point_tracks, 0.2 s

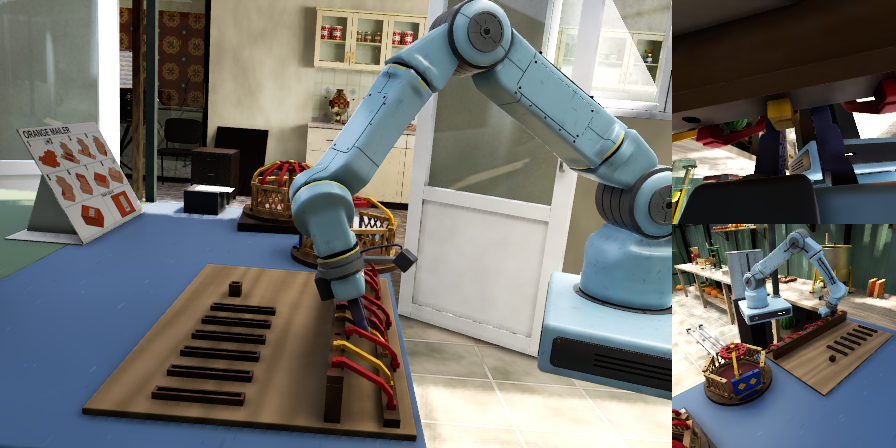R 38 152 862, 31 93 20, 3 -22 98, 20. Base. Camera 393, 7 -97 -21
0: (336.1, 251.1, 0.838)
1: (361.3, 332.2, 0.843)
2: (361.0, 321.6, 0.881)
base: (0.000, 0.000, 0.000)

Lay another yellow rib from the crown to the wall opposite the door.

0: (336.1, 251.2, 0.838)
1: (361.2, 329.6, 0.852)
2: (361.1, 324.1, 0.872)
